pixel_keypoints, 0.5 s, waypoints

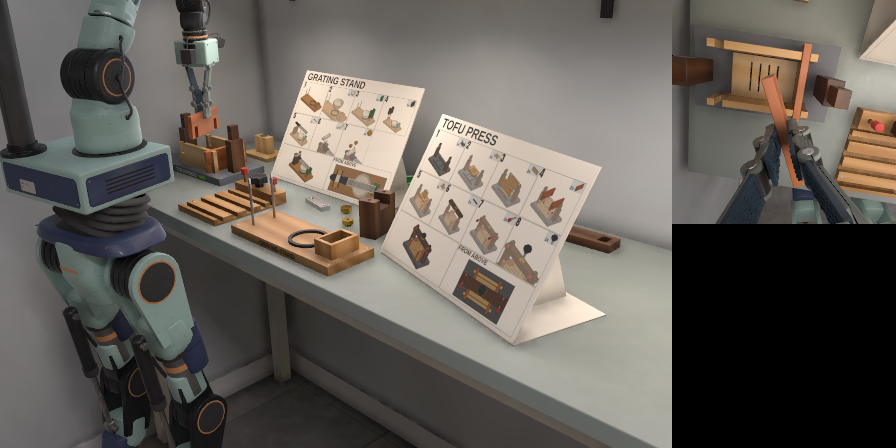R -351 -300 1942, 4 93 37, 92 11 -37, 11. Base. Camera 612, -5 -93 -37

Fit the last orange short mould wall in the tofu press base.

R355260547358325547363326546 B500500500
